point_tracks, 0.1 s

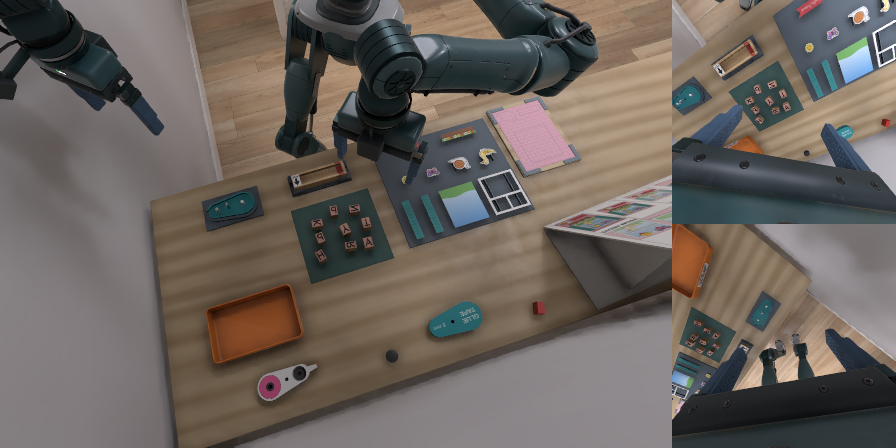R -335 -176 545, 4 36 93, -90 -39 19, 110. L 65 -100 563, 4 36 93, 90 38 -19, 110. Base. Camera 1532, -4 -36 -93
0: (65.0, 49.3, 0.433)
1: (156.6, 125.9, 0.532)
2: (92.4, 99.5, 0.557)
10: (380.6, 113.7, 0.451)
11: (412.2, 176.0, 0.551)
12: (339.0, 148.2, 0.576)
base: (0.000, 0.000, 0.000)

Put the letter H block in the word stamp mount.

0: (65.0, 49.0, 0.433)
1: (156.5, 125.6, 0.532)
2: (92.3, 99.2, 0.557)
10: (380.5, 113.2, 0.451)
11: (412.2, 175.7, 0.551)
12: (338.9, 147.9, 0.576)
base: (0.004, 0.017, -0.043)
